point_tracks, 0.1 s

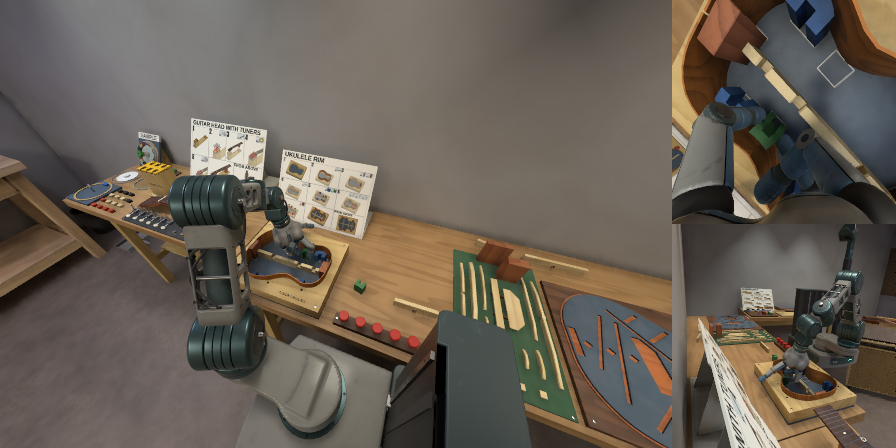R -138 109 845, 24 71 66, -91 -8 42, 25, tips 0 -46 158, -24 0 99, 0 -2 148, -126 0 136. Base. Head -69 43. Camera 694, 0 -73 -68
0: (286.1, 229.9, 0.765)
1: (303.5, 252.6, 0.835)
2: (293.5, 251.1, 0.854)
3: (0.000, -0.046, 0.158)
4: (-0.024, 0.000, 0.099)
5: (0.000, -0.002, 0.148)
6: (-0.126, 0.000, 0.136)
base: (0.000, 0.000, 0.000)
head: (-1.210, 0.752)

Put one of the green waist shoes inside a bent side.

0: (286.2, 229.8, 0.767)
1: (301.9, 252.3, 0.840)
2: (295.2, 251.2, 0.852)
3: (0.000, -0.034, 0.155)
4: (-0.023, 0.000, 0.099)
5: (0.000, -0.014, 0.139)
head: (-1.209, 0.752)
